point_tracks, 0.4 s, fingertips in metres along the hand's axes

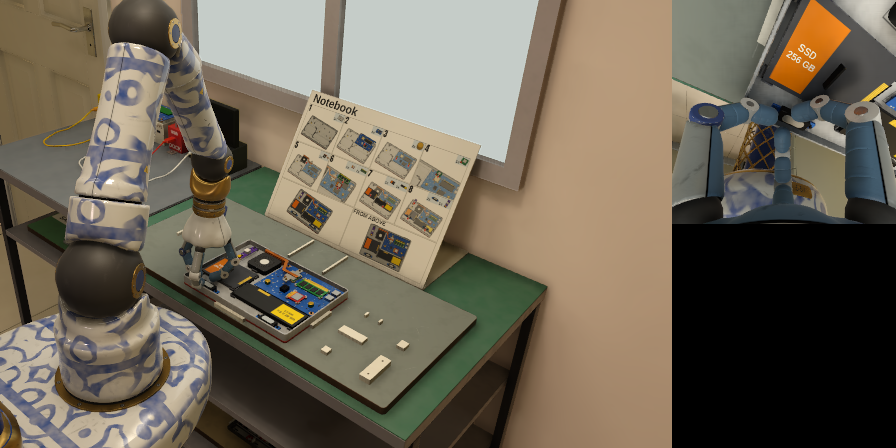R -257 112 1326, -14 90 40, 78 35 -51, 18, tips 0 -16 131, 16 7 133, -16 7 132. Base. Camera 812, 7 -86 -50
0: (206.6, 224.8, 1.278)
1: (196.0, 276.7, 1.336)
2: (209.5, 284.4, 1.316)
3 thumb: (0.000, -0.016, 0.131)
4 index: (0.016, 0.007, 0.133)
5 middle: (-0.016, 0.007, 0.132)
base: (0.000, 0.000, 0.000)

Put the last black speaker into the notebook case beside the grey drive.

0: (206.3, 221.7, 1.273)
1: (195.1, 273.6, 1.333)
2: (209.9, 282.1, 1.311)
3 thumb: (0.000, -0.017, 0.131)
4 index: (0.017, 0.008, 0.133)
5 middle: (-0.019, 0.009, 0.133)
